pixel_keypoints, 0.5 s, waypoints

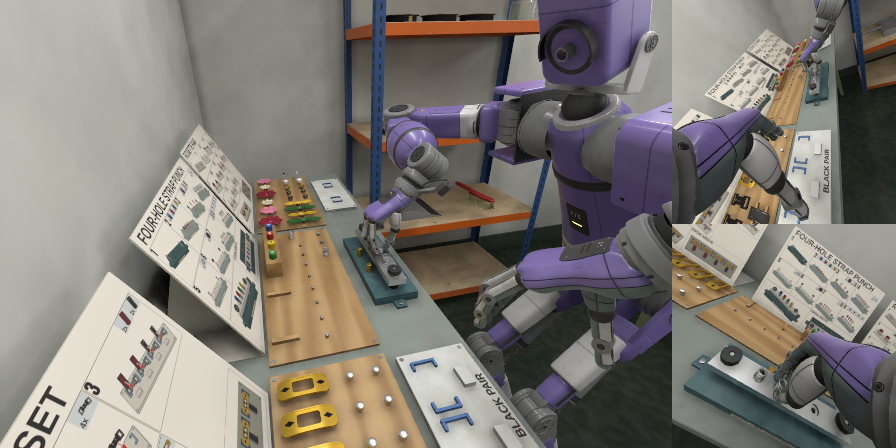R 105 56 808, -1 92 39, -97 8 -22, 7, tips 15 35 124, 24 57 126, 7 57 125, -10 43 56. L 235 123 391, 2 89 45, 75 28 -60, 96, tips 15 12 123, 21 -106 124, 4 -106 125, -13 -107 122. Base. Camera 478, -3 -89 -45

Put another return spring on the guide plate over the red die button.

R547462500551533501536535499t500494500i500507500m500506500r500499502 B500500500
